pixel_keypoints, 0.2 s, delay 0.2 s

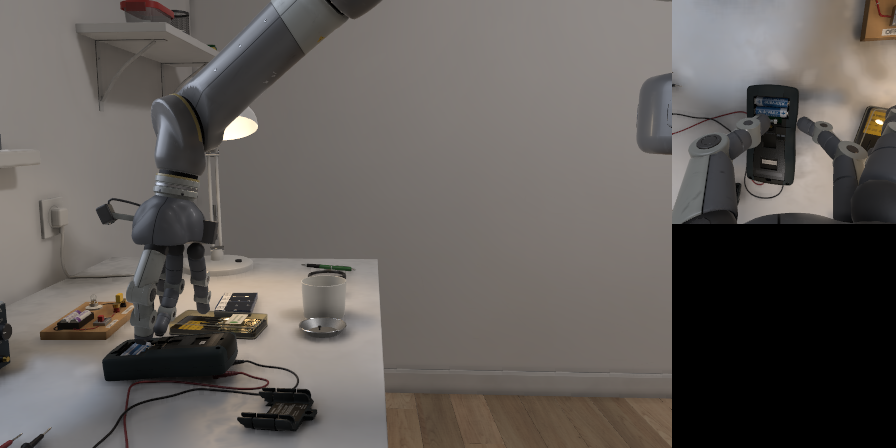R -251 136 812, -17 99 0, 7 1 100, 35, tips 0 -31 176, 30 125 157, 0 28 178, -30 125 157. Camera 313, 0 -99 -15

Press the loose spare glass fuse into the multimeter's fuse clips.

R334524501311657504326648499t500500500i500500499m500500500r500500500
